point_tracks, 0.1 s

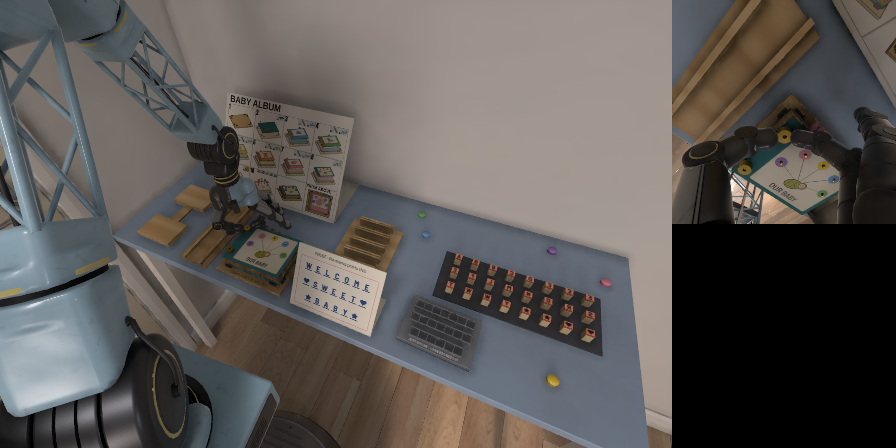R -246 12 954, 8 67 73, 95 -28 16, 14, tips 0 -19 157, 30 99 174, 0 18 161, -30 107 171. Base. Camera 1540, -4 -68 -73
0: (233.7, 195.6, 0.866)
1: (240.3, 229.0, 0.951)
2: (252.4, 225.6, 0.957)
3: (0.000, -0.019, 0.157)
4: (0.030, 0.099, 0.174)
5: (0.000, 0.018, 0.161)
6: (-0.030, 0.107, 0.171)
base: (0.000, 0.000, 0.000)

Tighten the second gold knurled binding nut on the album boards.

0: (233.8, 196.2, 0.866)
1: (240.7, 231.1, 0.948)
2: (251.7, 224.6, 0.961)
3: (0.000, -0.020, 0.157)
4: (0.030, 0.098, 0.175)
5: (0.000, 0.018, 0.160)
